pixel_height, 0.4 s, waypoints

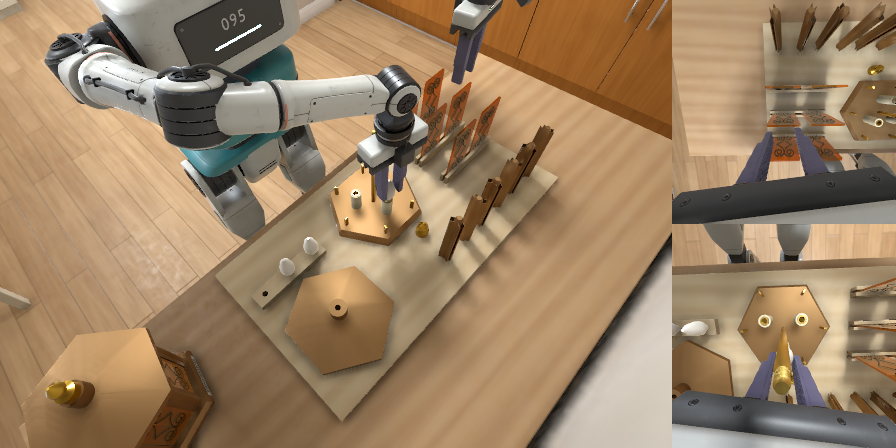R 61 657 478, 0 100 0, 83 0 56, 31. L 243 569 736, 0 100 0, -62 0 -79, 40. Base. Camera 781, -7 85 52, 100 8 0

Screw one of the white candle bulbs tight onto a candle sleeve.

R387189124500581500496 L462070211 B500500500
